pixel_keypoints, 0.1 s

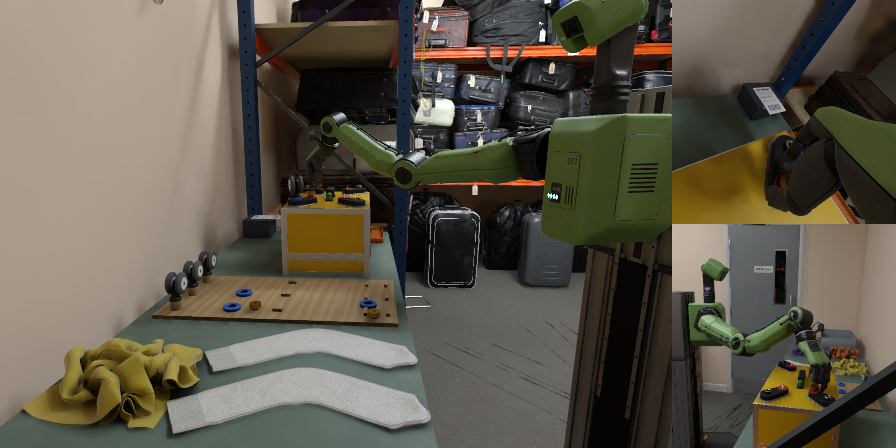R -71 -136 1409, -1 98 19, -48 -18 86, 13, tips 18 28 124, 15 68 125, 6 44 74, -10 40 66. Base. Camera 391, 0 -98 -20

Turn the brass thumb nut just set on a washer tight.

R482386498485440495479438502t498497500i500500500m500500499r500500500 B500500500
